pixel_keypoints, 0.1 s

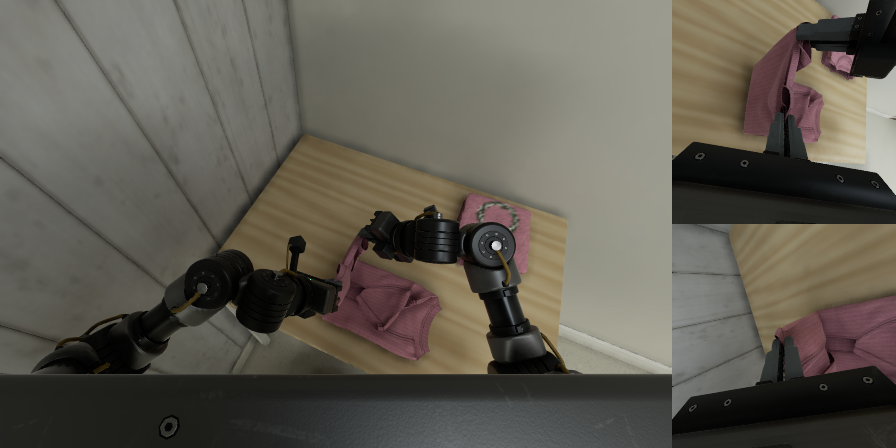R 68 25 724, -49 -2 87, 66 64 39, 4. L -4 127 660, 49 6 87, 85 20 -49, 4. Base. Head 0 58. Camera 827, 0 -53 -85

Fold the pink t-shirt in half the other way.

R554513507517508506522515503 L456600500493589505486586500 B497500479
